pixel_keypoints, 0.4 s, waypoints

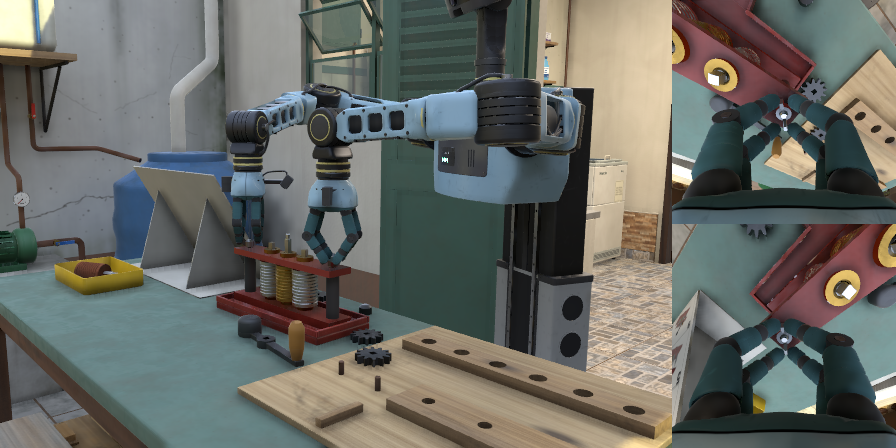R -178 25 1271, -1 99 15, 2 15 -99, 2, tips 19 -11 130, 19 7 129, -19 11 131, -19 -7 129. L -5 54 1091, 0 99 15, 97 4 -24, 7, tips 18 12 131, 19 -12 131, -19 -11 131, -19 11 131. Base. Camera 363, 0 -99 -15

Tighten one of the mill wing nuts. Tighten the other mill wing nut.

R412424499413511497412512501t500503499i500497499m500494498r500502499 L496436499502538500490536498t500500500i500503499m500500500r500499499 B500500500
